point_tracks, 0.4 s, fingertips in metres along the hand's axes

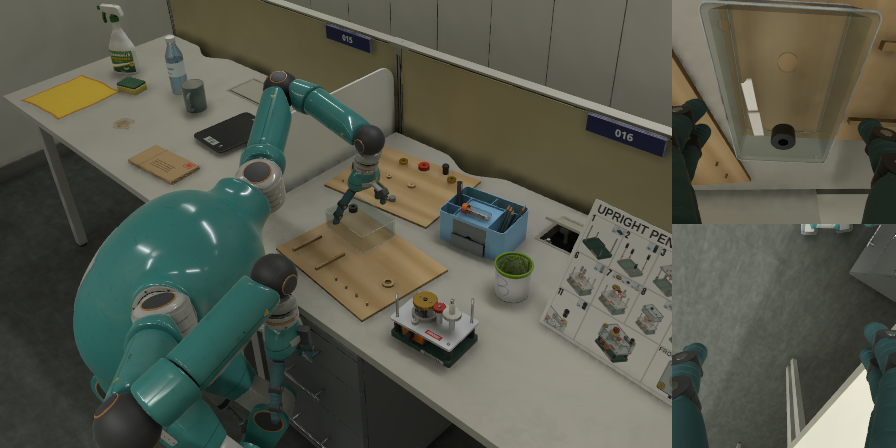R -78 269 1284, 7 80 59, 28 -59 76, 126, tips 0 -75 146, 12 74 147, -12 74 147. L 60 -41 1927, -8 66 74, -80 41 -45, 126, tips 0 73 145, 12 -71 146, -12 -71 147. Base. Camera 1196, -7 -80 -59
0: (281.7, 329.4, 1.213)
1: (275.1, 412.6, 1.228)
2: (303.1, 349.2, 1.339)
3 thumb: (0.000, -0.075, 0.146)
4 index: (0.012, 0.074, 0.147)
5 middle: (-0.012, 0.074, 0.147)
10: (363.3, 173.9, 1.837)
11: (335.7, 218.4, 1.894)
12: (380.0, 196.0, 1.960)
13 thumb: (0.000, 0.073, 0.145)
14 index: (0.012, -0.071, 0.146)
15 middle: (-0.012, -0.071, 0.147)
base: (0.000, 0.000, 0.000)

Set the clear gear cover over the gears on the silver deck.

10: (363.8, 183.8, 1.854)
11: (336.5, 227.8, 1.911)
12: (380.4, 205.2, 1.976)
